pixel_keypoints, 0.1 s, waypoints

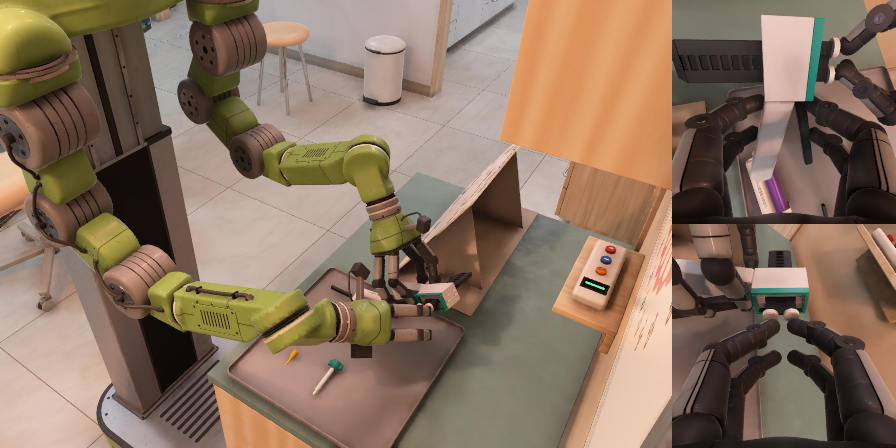R 136 163 919, 82 11 57, 58 -15 -80, 6, tips 18 -11 146, 18 11 147, -18 11 146, -18 -11 146. L 141 126 1001, 35 93 10, -73 33 -59, 34, tips 18 25 146, 18 -25 146, -18 -33 146, -18 33 146. Base. Camera 1597, 0 -79 -61

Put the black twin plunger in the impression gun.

R533634514584636512594636513t500500500i500500500m500501500r500500500 L555509500570608505585596496t500472488i500540479m500543481r500458483 B500500500
